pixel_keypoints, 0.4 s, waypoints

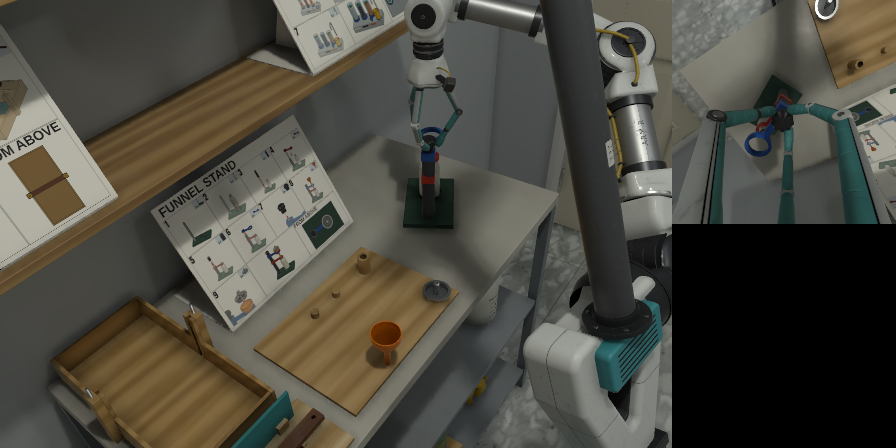R 202 -179 1279, 10 77 63, -99 0 15, 26, tips 0 -20 198, 16 3 198, -14 17 198. Base. Camera 925, -10 -77 -64

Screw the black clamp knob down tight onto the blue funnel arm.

R591303501600377501582377501t500500500i500501500m499500501 B500500500
